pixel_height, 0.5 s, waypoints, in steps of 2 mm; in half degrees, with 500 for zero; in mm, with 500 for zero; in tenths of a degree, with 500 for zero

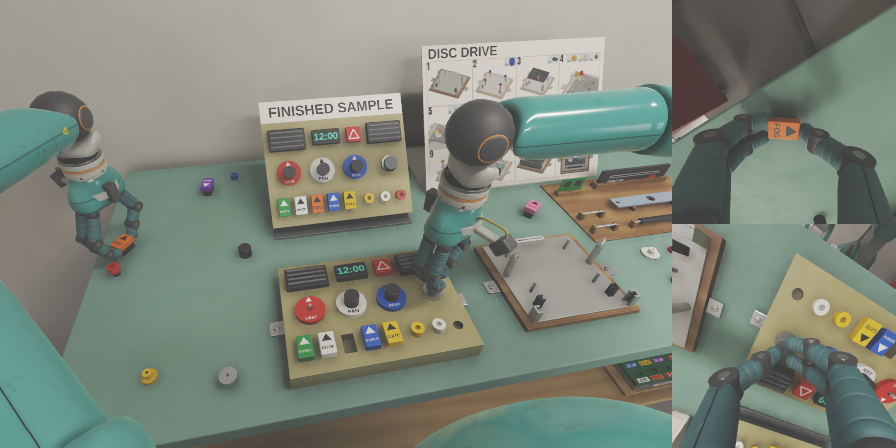R 161 443 385, 1 100 0, -75 1 -66, 3, tips 0 -11 146, 12 10 147, -12 9 147. L -376 490 499, 0 100 0, 38 0 92, 29, tips 0 23 145, 12 -23 147, -12 -23 146. Base. Camera 1319, 1 67 74, 100 -1 0

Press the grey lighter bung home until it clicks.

R437281429499500500501t500500499i500500500m500501500 L120239414500500500485t500491497i500508498m500506498 B500500500
